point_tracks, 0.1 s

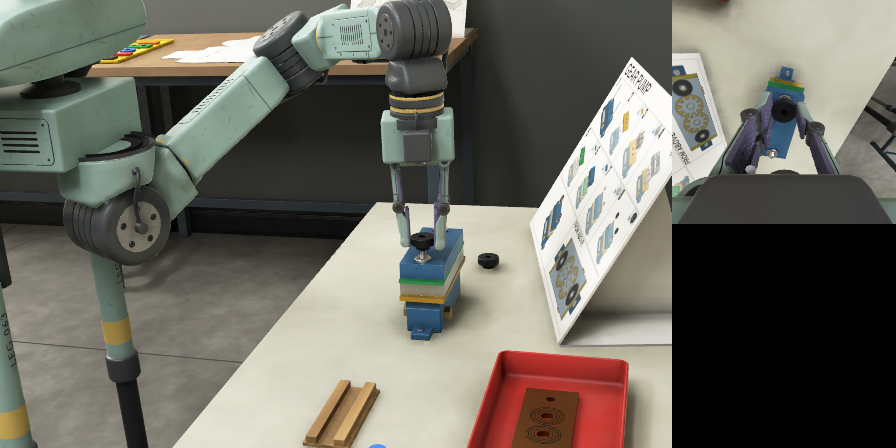R 106 8 1185, 7 94 33, -99 3 12, 28. Base. Camera 1406, -7 -94 -34
0: (417.2, 134.5, 1.146)
1: (440.9, 228.9, 1.183)
2: (401.6, 230.1, 1.188)
base: (0.000, 0.000, 0.000)

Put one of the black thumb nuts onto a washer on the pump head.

0: (417.2, 138.6, 1.148)
1: (437.5, 232.8, 1.185)
2: (405.3, 233.9, 1.189)
